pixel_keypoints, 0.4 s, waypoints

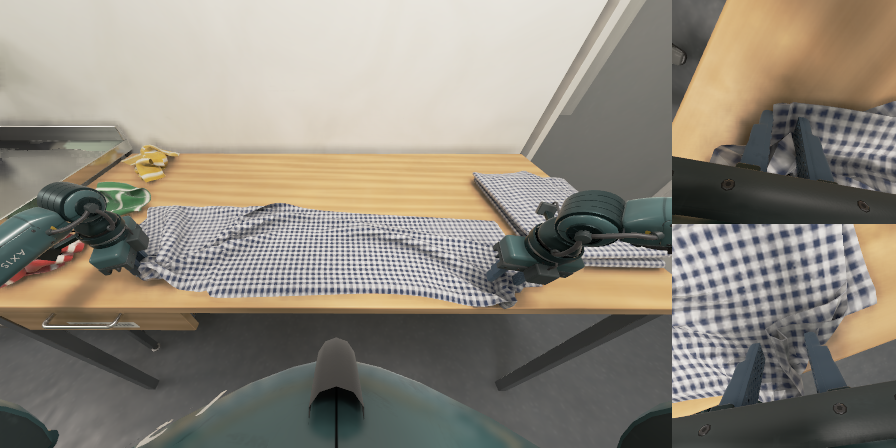R 356 112 490, 4 57 82, 98 13 -14, 40. L -442 105 541, -3 67 74, -35 -70 62, 22. Base. Head 0 43. Camera 1280, 0 -73 -68

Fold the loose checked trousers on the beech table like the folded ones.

R706537500 L277515514313555507311573516 B500500500
